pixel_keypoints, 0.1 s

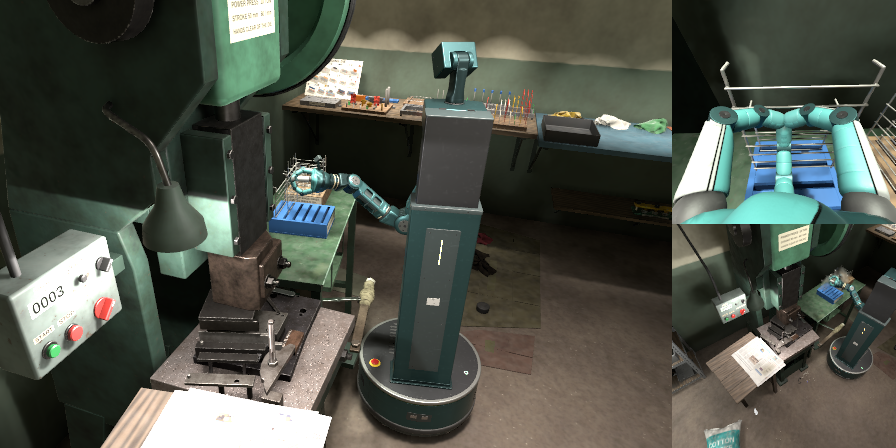R -179 -171 1891, -97 -4 23, 22 5 97, 0, tips 0 -7 136, 7 4 137, -9 5 136. Base. Camera 1754, 3 -88 -47

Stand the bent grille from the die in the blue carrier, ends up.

R479437503450435505451436500t500506496i492495492m509495494
